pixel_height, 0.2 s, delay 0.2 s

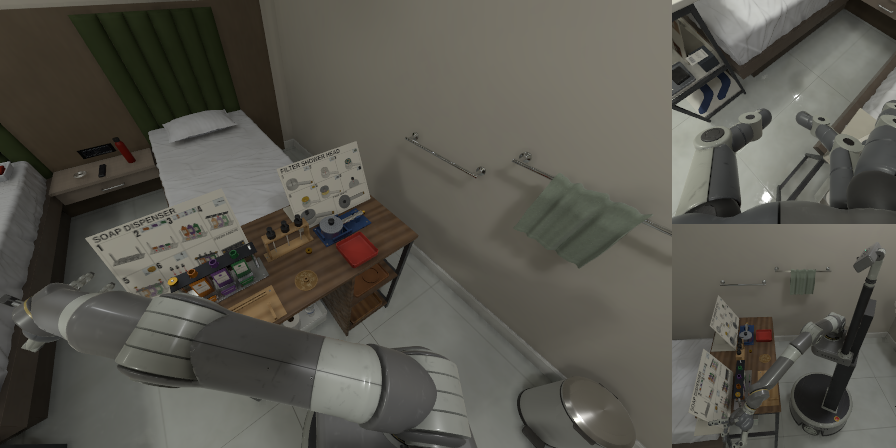R -765 661 241, -70 69 17, 23 0 97, 33, tips 0 -29 175, 30 125 157, 0 27 178, -30 122 159. Base. Camera 823, 0 74 68, 100 0 0

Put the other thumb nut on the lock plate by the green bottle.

R063313134501499506501t500500500i500500500m500500500r500503497 B500500500
